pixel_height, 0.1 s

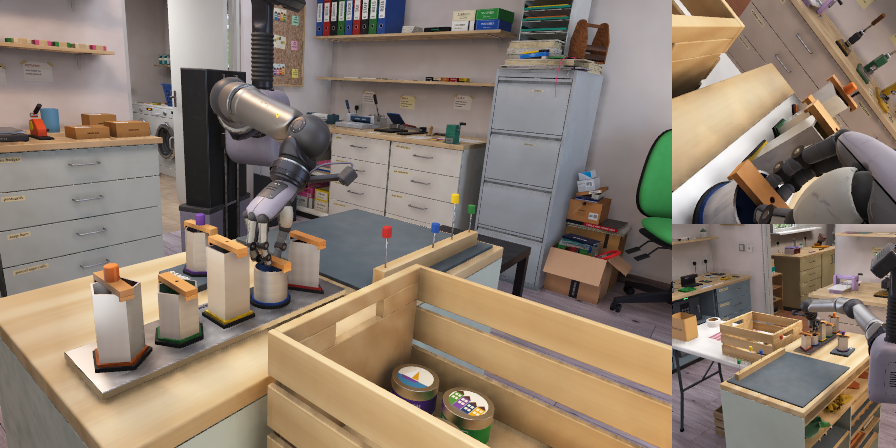R -87 255 666, 2 100 -3, -62 -1 -79, 11, tips 12 27 104, 19 50 105, 5 50 105, -9 36 47. Base. Camera 340, 1 28 96, 100 -5 0

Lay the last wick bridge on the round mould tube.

R270258081500500500489t500508498i500496499m500496498r500500501
